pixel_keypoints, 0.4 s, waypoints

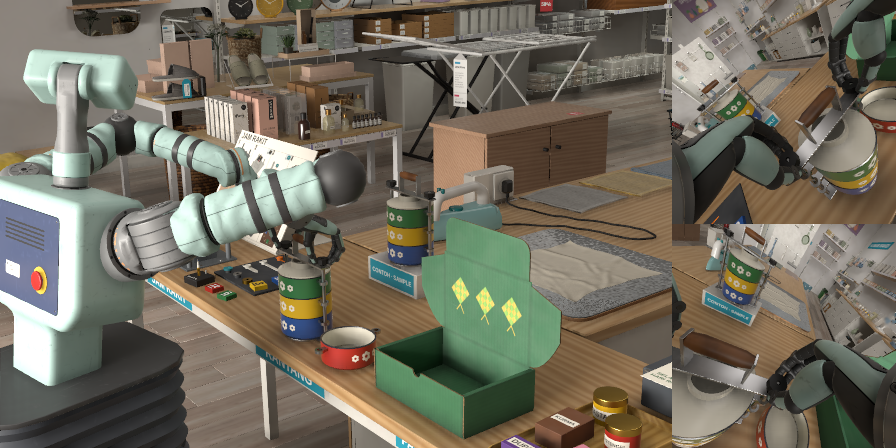R -28 71 1922, -2 87 48, 96 -11 24, 18, tips 12 24 104, 17 55 105, 3 54 105. L -109 41 2038, 10 99 10, -94 13 -31, 19, tips 13 -23 104, 17 -55 105, 3 -55 106. Base. Camera 812, -4 -96 -29

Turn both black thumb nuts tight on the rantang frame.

R481473501481550504492549497t501505499i500496500m500498499 L448444501444526504455526497t500495499i500504500m500502500 B500500500
